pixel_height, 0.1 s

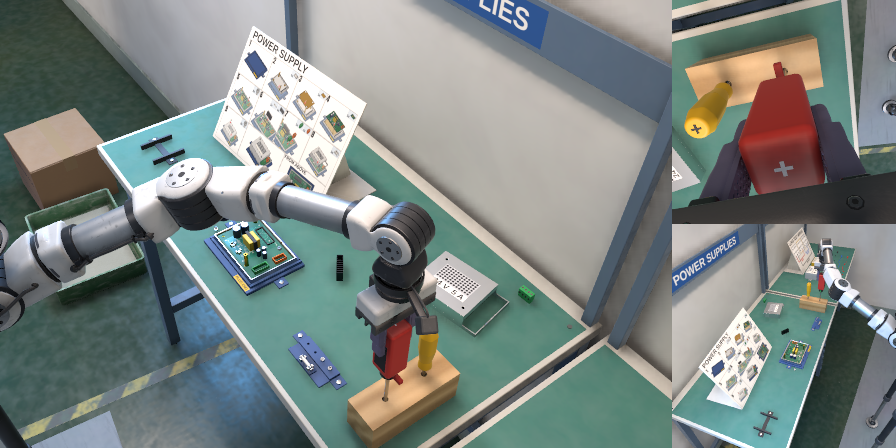R 87 856 631, 0 100 -1, -81 -1 -59, 42. Base. Camera 1094, 0 70 72, 100 0 0

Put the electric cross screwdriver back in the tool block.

R391339237500500500490
